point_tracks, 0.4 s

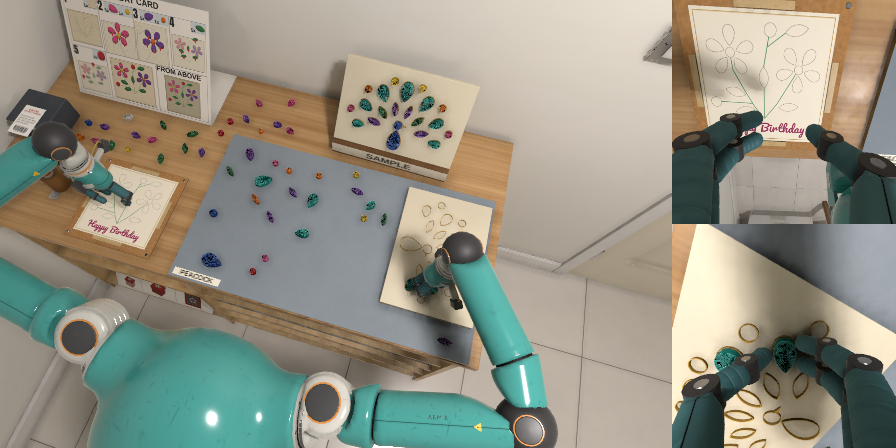R 229 145 997, -1 41 91, -97 22 -11, 22, tips 0 -20 146, 12 19 147, -12 19 147. L -522 -61 1006, -1 39 92, 96 27 -11, 40, tips 0 29 145, 12 -28 147, -12 -28 147. Base. Camera 1812, 1 -40 -92
0: (445.7, 269.2, 0.887)
1: (441.6, 282.8, 0.999)
2: (424.4, 287.0, 0.995)
3: (0.000, -0.020, 0.146)
4: (0.012, 0.019, 0.147)
5: (-0.012, 0.019, 0.147)
10: (86.6, 171.5, 0.896)
11: (125.1, 200.4, 1.003)
12: (102.2, 193.8, 1.009)
13: (0.000, 0.029, 0.145)
14: (0.012, -0.028, 0.147)
15: (-0.012, -0.028, 0.147)
base: (0.000, 0.000, 0.000)

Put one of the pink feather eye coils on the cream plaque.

0: (445.9, 268.9, 0.885)
1: (442.9, 282.3, 0.997)
2: (423.5, 287.1, 0.992)
3: (0.000, -0.022, 0.146)
4: (0.012, 0.022, 0.147)
5: (-0.012, 0.022, 0.147)
10: (86.7, 171.5, 0.896)
11: (125.2, 200.4, 1.003)
12: (102.2, 193.8, 1.010)
13: (0.000, 0.030, 0.146)
